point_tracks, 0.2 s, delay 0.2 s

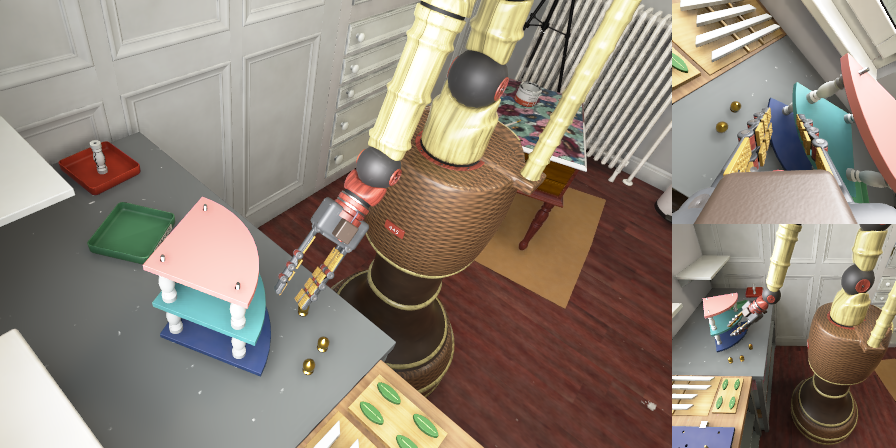R -78 123 867, -57 82 3, -75 -50 -43, 41. Base. Camera 1628, 14 -70 -70
0: (329.8, 235.9, 0.863)
1: (306.2, 295.7, 0.880)
2: (280.3, 281.3, 0.854)
base: (0.000, 0.000, 0.000)

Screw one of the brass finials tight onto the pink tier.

0: (325.7, 264.9, 0.822)
1: (317.9, 322.9, 0.869)
2: (287.5, 310.9, 0.866)
